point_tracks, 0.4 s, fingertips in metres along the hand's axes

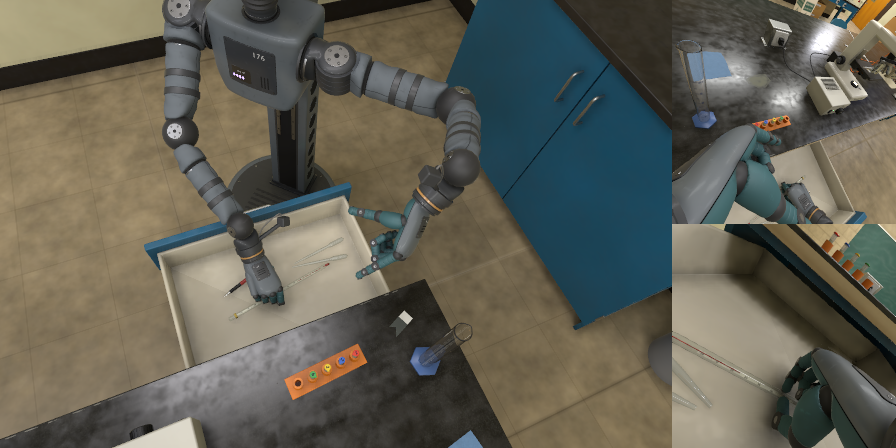R -158 186 1165, 3 58 82, 47 71 -52, 0, tips 18 36 106, 18 57 108, 7 43 66, -9 40 59, -21 39 53. L 40 34 814, -88 12 46, -11 -99 5, 72, tips 15 12 123, 15 -106 124, 6 -43 74, -10 -40 66, -21 -39 59. Camera 1127, 8 -46 -88
0: (267.4, 271.8, 1.067)
1: (272.7, 291.3, 1.170)
2: (275.8, 297.4, 1.160)
3 thumb: (0.018, 0.036, 0.106)
4 index: (0.018, 0.057, 0.108)
5 middle: (0.007, 0.043, 0.066)
6 ring: (-0.009, 0.040, 0.059)
7 little: (-0.021, 0.039, 0.053)
10: (421.1, 234.4, 0.759)
11: (354.4, 216.7, 0.816)
12: (360.0, 266.8, 0.811)
13 thumb: (0.015, 0.012, 0.123)
14 index: (0.015, -0.106, 0.124)
15 middle: (0.006, -0.043, 0.074)
16 ring: (-0.010, -0.040, 0.066)
17 little: (-0.021, -0.039, 0.059)

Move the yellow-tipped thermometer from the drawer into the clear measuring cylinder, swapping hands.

0: (267.3, 271.0, 1.068)
1: (272.6, 290.6, 1.171)
2: (275.7, 296.7, 1.161)
3 thumb: (0.018, 0.041, 0.104)
4 index: (0.019, 0.052, 0.105)
5 middle: (0.007, 0.044, 0.063)
6 ring: (-0.010, 0.042, 0.057)
7 little: (-0.021, 0.040, 0.052)
10: (421.1, 234.4, 0.759)
11: (354.4, 216.8, 0.817)
12: (360.0, 266.9, 0.812)
16 ring: (-0.010, -0.040, 0.067)
